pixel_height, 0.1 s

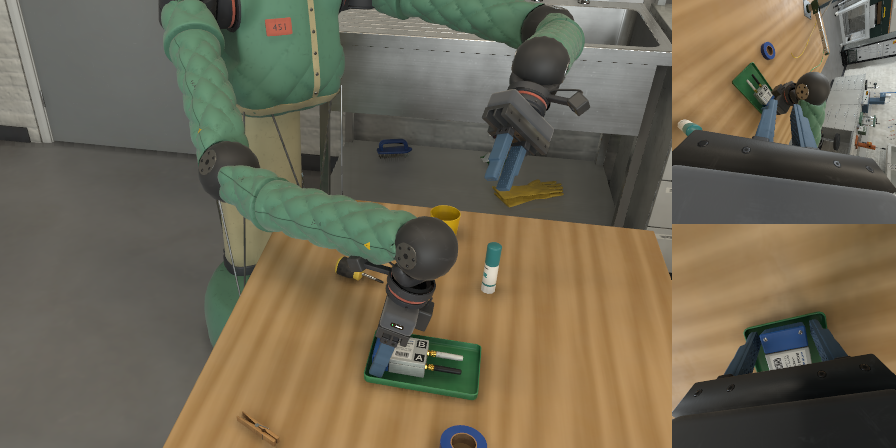R 74 727 767, -24 97 6, 24 0 97, 69. L 245 482 877, -38 58 -72, -71 -69 -18, 20. Camera 747, 0 54 84, 100 0 0

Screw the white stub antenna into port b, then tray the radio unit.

R382349022500500500500 L498177266
